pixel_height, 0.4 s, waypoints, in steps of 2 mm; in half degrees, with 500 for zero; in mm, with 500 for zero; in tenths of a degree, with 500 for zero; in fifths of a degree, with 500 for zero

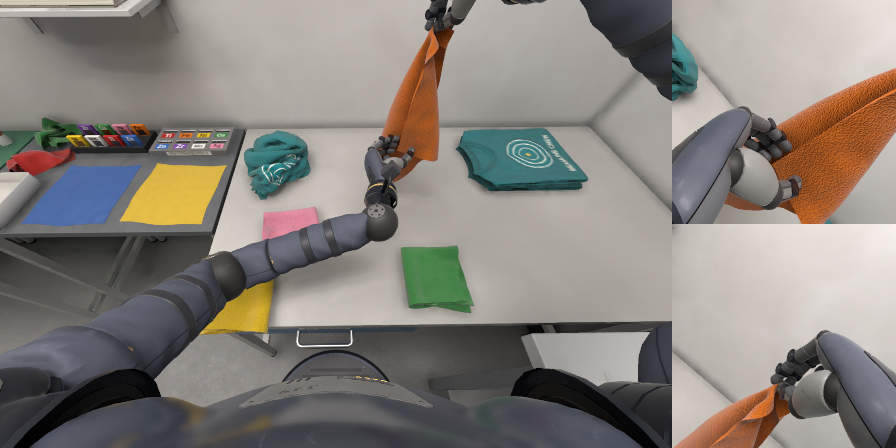R 169 156 505, -13 87 48, -23 -50 84, 0, tips 12 48 120, 23 54 125, 3 58 127, -12 49 122, -28 51 109. L 154 374 472, 74 3 67, 67 1 -74, 31, tips 15 -24 124, 21 -70 125, 4 -70 125, -12 -71 121, -28 -73 109. Base. Head 0 56. Camera 1428, 0 83 56, 100 0 0

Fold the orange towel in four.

R436025636t509531481i496478489m501484493r500500500l500500500 L409145527500500500500t500500500i500500500m500500500r500500500l500500500 B500500500
